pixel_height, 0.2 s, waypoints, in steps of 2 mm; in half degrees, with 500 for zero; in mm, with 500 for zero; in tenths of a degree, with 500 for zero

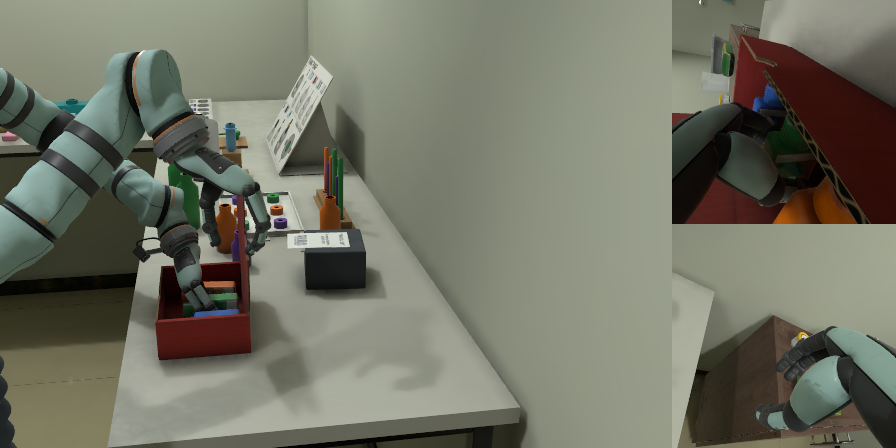R -118 328 851, 1 100 0, 92 -1 -40, 37, tips 12 14 104, 18 64 105, 3 65 105. L -205 582 1180, 50 86 5, -17 4 98, 33, tips 12 -16 105, 18 -61 105, 2 -62 105. Base. Camera 1383, 0 34 94, 100 0 0

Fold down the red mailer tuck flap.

R234239527500500500499t500500500i500500500m500499500 L212307403500500500501t500500500i500500500m500500500 B500500500
